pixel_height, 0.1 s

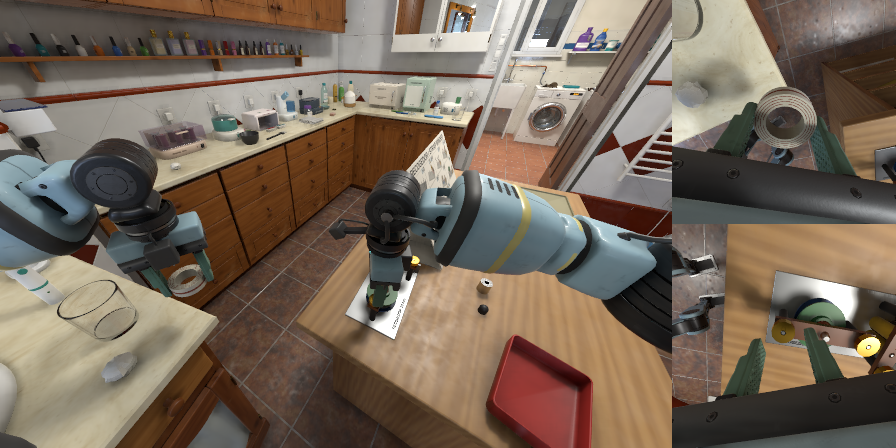R 84 377 279, 0 100 0, 10 0 100, 43. L -268 326 260, 1 100 0, 86 -1 51, 56. Base. Head 9 37. Camera 488, 0 60 80, 100 0 0

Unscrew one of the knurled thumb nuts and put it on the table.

R375293094500500501500 L187280161500500500492 B500500500
